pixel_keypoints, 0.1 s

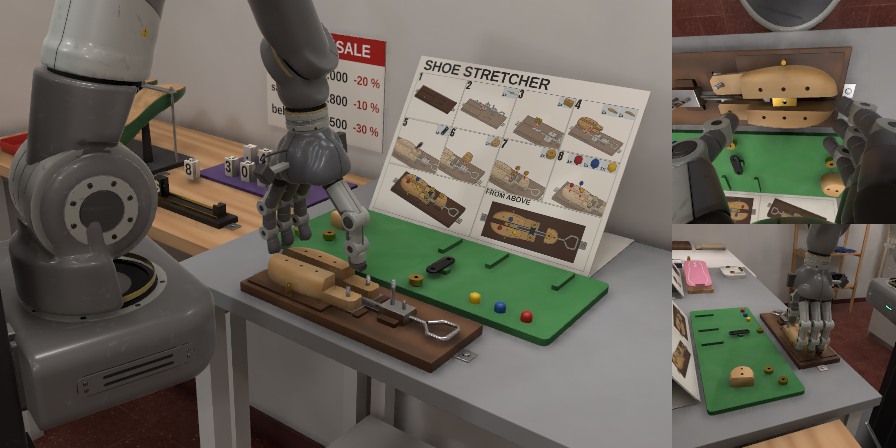R -21 29 1155, 10 92 39, -71 -21 67, 122, tips 0 -71 176, 30 71 178, 0 75 178, -30 68 179. Camera 547, 1 -92 -39

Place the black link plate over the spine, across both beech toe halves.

R477407499520539500454508498t500499500i500499500m500495500r500501500
